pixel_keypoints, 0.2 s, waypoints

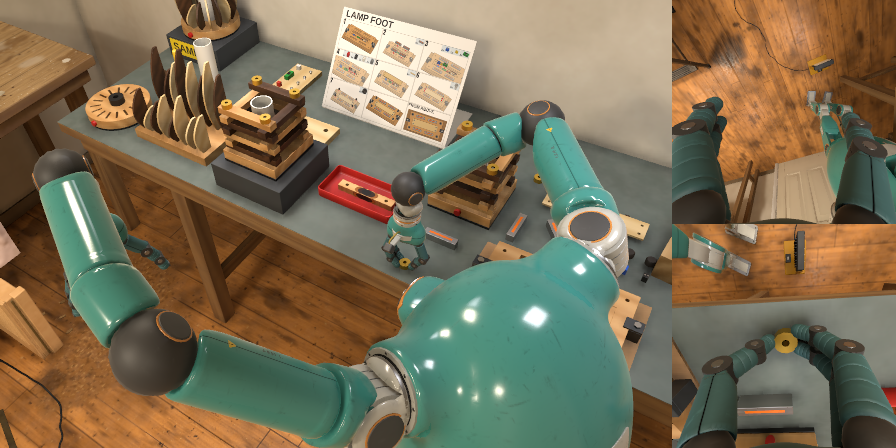R 163 89 1414, 6 69 72, -83 -37 42, 17, tips 0 -17 145, 12 16 146, -12 18 147. L -351 95 975, 6 68 73, 84 -42 33, 126, tips 0 75 145, 12 -74 147, -12 -74 147. Base. Camera 1112, -5 -69 -73

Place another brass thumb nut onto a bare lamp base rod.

R569499496572555498564549494t500513495i500491497m500487495 L258512500 B500500500
